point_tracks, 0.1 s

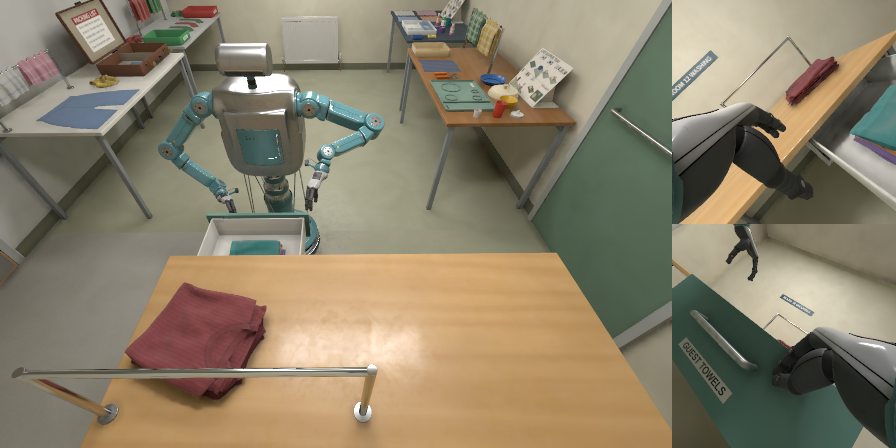R -507 -38 1532, 39 92 -1, 31 -14 -94, 0, tips 15 41 124, 21 52 125, 5 47 123. L -102 -88 1308, -9 91 41, 24 -38 89, 88, tips 15 5 124, 21 -99 126, 4 -98 126. Base. Camera 1793, -1 -70 -72
0: (224.6, 193.3, 1.533)
1: (233.9, 215.6, 1.541)
2: (233.9, 215.0, 1.523)
3: (0.015, 0.041, 0.124)
4: (0.021, 0.052, 0.125)
5: (0.005, 0.047, 0.123)
10: (313.0, 175.2, 1.259)
11: (315.0, 198.6, 1.357)
12: (307.2, 206.7, 1.260)
13: (0.015, 0.005, 0.124)
14: (0.021, -0.099, 0.126)
15: (0.004, -0.098, 0.126)
base: (0.000, 0.000, 0.000)

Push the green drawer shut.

0: (223.6, 195.8, 1.521)
1: (232.8, 218.3, 1.530)
2: (232.8, 217.7, 1.511)
3: (0.015, 0.046, 0.123)
4: (0.021, 0.049, 0.125)
5: (0.004, 0.051, 0.125)
10: (313.0, 175.5, 1.259)
11: (315.0, 198.8, 1.356)
12: (307.2, 206.9, 1.260)
